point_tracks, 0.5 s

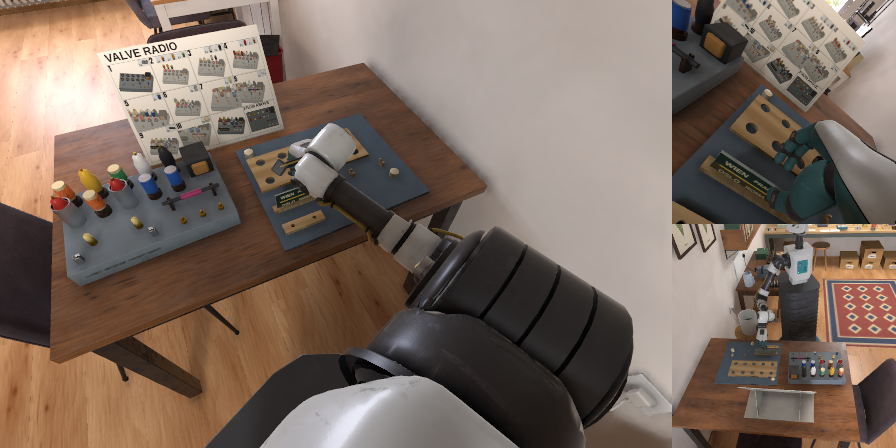R -85 -117 826, -7 52 85, -48 -77 42, 28, tips 15 25 125, 24 69 125, 6 68 125, -10 40 66, -22 39 60. Base. Head -49 53. Camera 698, 2 -59 -81
0: (300.5, 141.6, 0.723)
1: (305.4, 183.2, 0.815)
2: (297.1, 169.6, 0.836)
3: (0.015, 0.025, 0.125)
4: (0.024, 0.069, 0.125)
5: (0.006, 0.068, 0.125)
6: (-0.010, 0.040, 0.066)
7: (-0.022, 0.039, 0.060)
base: (0.000, 0.000, 0.000)
head: (-0.852, 0.918)

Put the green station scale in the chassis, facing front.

0: (303.2, 142.3, 0.725)
1: (308.0, 183.6, 0.818)
2: (299.6, 170.0, 0.838)
4: (0.024, 0.068, 0.125)
6: (-0.010, 0.040, 0.065)
head: (-0.853, 0.916)
